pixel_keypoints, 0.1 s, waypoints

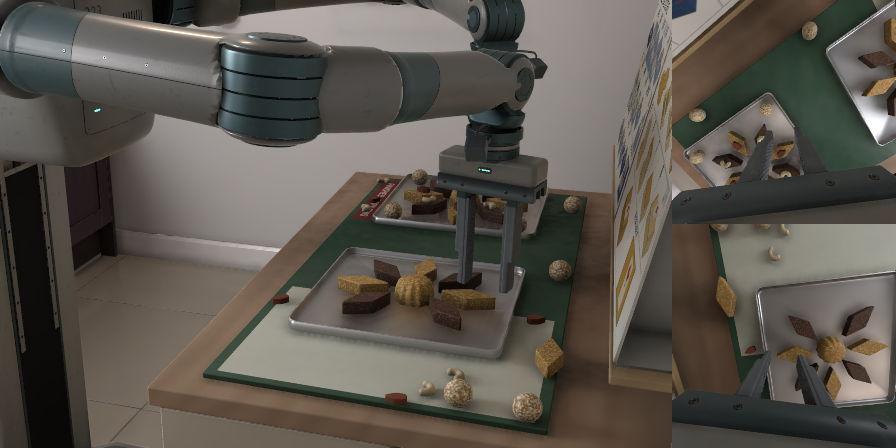R 196 69 1167, 0 94 34, -84 -18 51, 46. L 241 -68 1436, 0 94 34, -69 24 -68, 38. Base. Camera 518, 0 -94 -34

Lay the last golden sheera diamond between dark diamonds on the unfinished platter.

R692484426714630432656616426 L652326500637441500658430500 B499500500
